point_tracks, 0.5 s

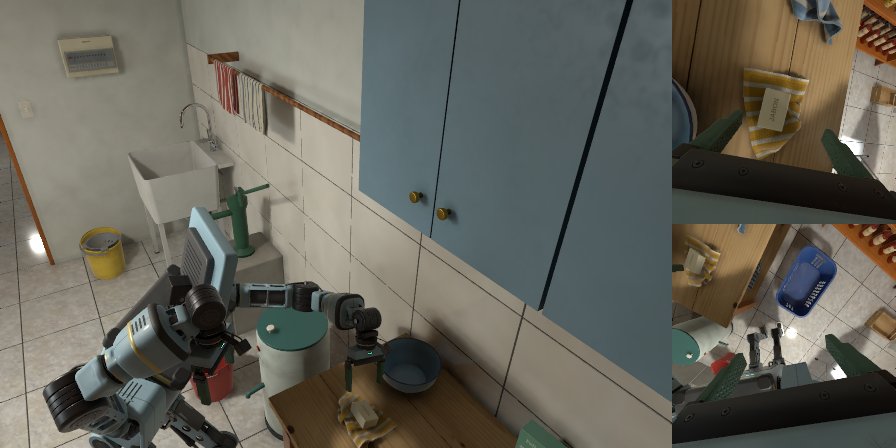R -265 346 1063, 0 86 51, -23 49 -84, 110. L 90 507 1507, -3 100 9, -84 2 -54, 110. Camera 1345, 0 -86 -51
0: (210.2, 337.7, 1.003)
1: (229.3, 356.0, 1.118)
2: (203.9, 400.5, 1.009)
10: (364.8, 345.6, 1.496)
11: (346.5, 386.5, 1.472)
12: (379.6, 378.2, 1.542)

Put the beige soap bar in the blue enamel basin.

10: (365.8, 364.1, 1.520)
11: (352.6, 404.0, 1.501)
12: (377.7, 397.2, 1.553)
